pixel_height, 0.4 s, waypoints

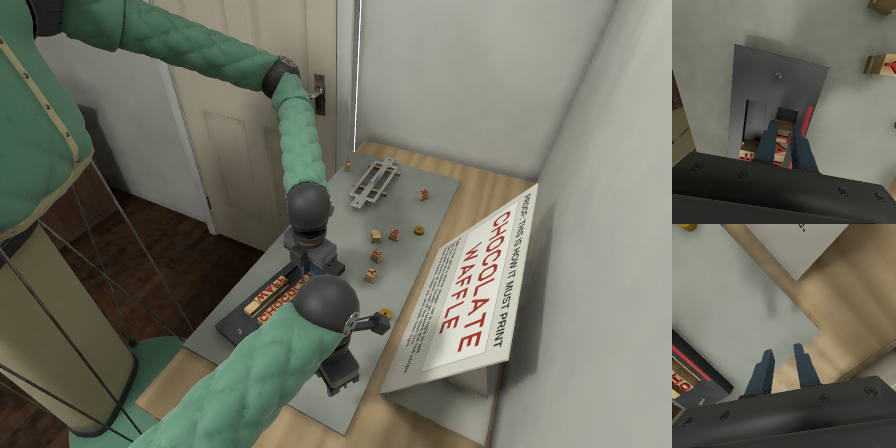R -11 625 293, 0 100 0, 51 0 -86, 28. L -54 660 550, -2 100 2, 78 3 -63, 19. Base. Camera 709, 0 67 74, 100 -1 0

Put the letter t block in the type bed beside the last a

R327379083 L309275045498500497494 B500500500
